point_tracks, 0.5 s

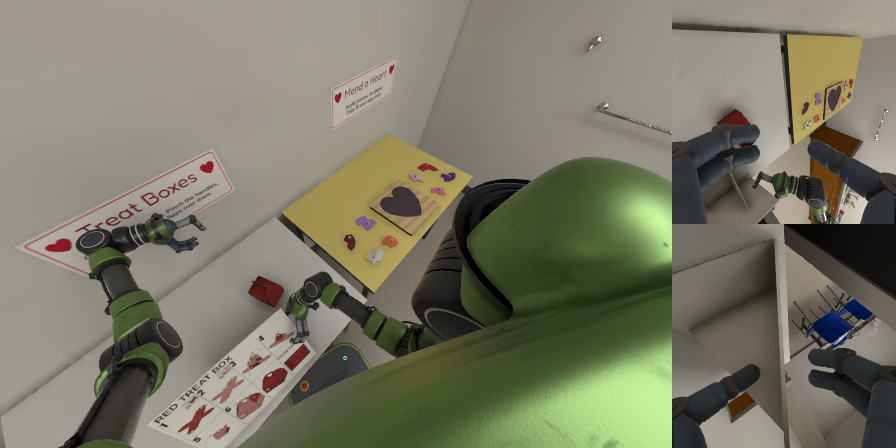R -162 399 790, -27 96 4, 63 21 -74, 46, tips 0 -32 130, 12 31 131, -12 31 130. L -460 38 764, 56 12 82, 63 -71 -33, 45, tips 0 32 130, 12 -31 131, -12 -31 131. Base. Camera 1810, 0 -57 -82
0: (298.0, 303.8, 0.785)
1: (284.7, 330.8, 0.814)
2: (293.6, 341.7, 0.766)
3: (0.000, -0.032, 0.130)
4: (0.012, 0.031, 0.131)
5: (-0.012, 0.031, 0.130)
10: (157.5, 230.8, 0.666)
11: (204.4, 227.5, 0.753)
12: (196.1, 240.7, 0.774)
13: (0.000, 0.032, 0.130)
14: (0.012, -0.031, 0.131)
15: (-0.012, -0.031, 0.131)
base: (0.000, 0.000, 0.000)

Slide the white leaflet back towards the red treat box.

0: (301.7, 289.9, 0.783)
1: (288.2, 317.4, 0.813)
2: (297.4, 327.5, 0.764)
3: (0.000, -0.031, 0.130)
10: (157.5, 230.8, 0.666)
11: (204.4, 227.5, 0.753)
12: (196.1, 240.8, 0.774)
14: (0.012, -0.032, 0.131)
15: (-0.012, -0.030, 0.131)
